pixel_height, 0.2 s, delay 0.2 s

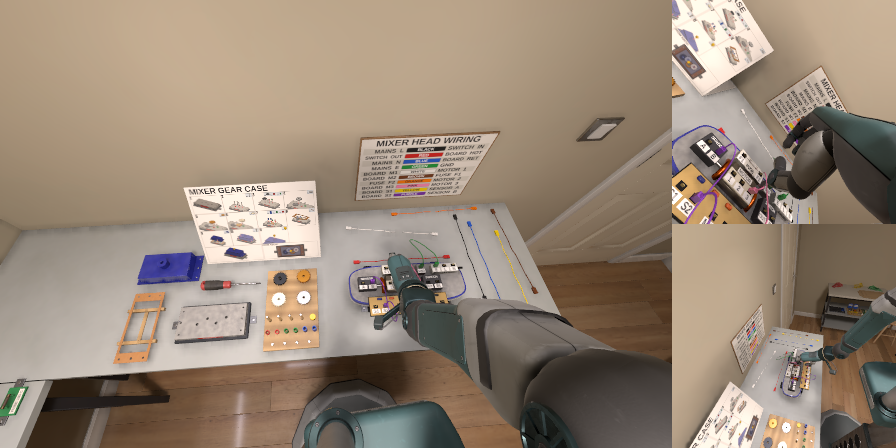R 163 682 264, 17 96 24, -16 -21 97, 8, tips 18 31 106, 18 64 108, 6 43 74. Base. Head 82 58. Camera 931, 0 85 53, 100 0 0

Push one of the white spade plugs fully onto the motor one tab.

R396274248500500500500t500500500i500500500m500500500 B615512620
